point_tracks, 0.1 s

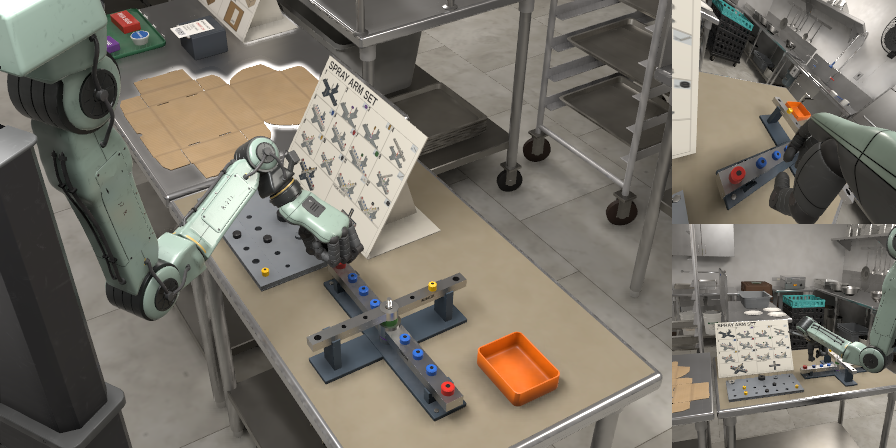R -5 73 1767, 12 80 59, 87 20 -45, 9, tips 23 37 129, 24 76 130, 8 53 89, -13 48 80. Base. Camera 1265, -4 -78 -62
0: (324.8, 211.0, 1.696)
1: (326.1, 258.0, 1.773)
2: (338.7, 261.2, 1.761)
3: (0.023, 0.037, 0.129)
4: (0.024, 0.076, 0.130)
5: (0.008, 0.053, 0.089)
6: (-0.013, 0.048, 0.080)
base: (0.000, 0.000, 0.000)

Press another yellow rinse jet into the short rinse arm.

0: (300.3, 208.5, 1.718)
1: (301.9, 255.2, 1.796)
2: (314.4, 258.3, 1.783)
3: (0.022, 0.037, 0.129)
6: (-0.013, 0.048, 0.079)
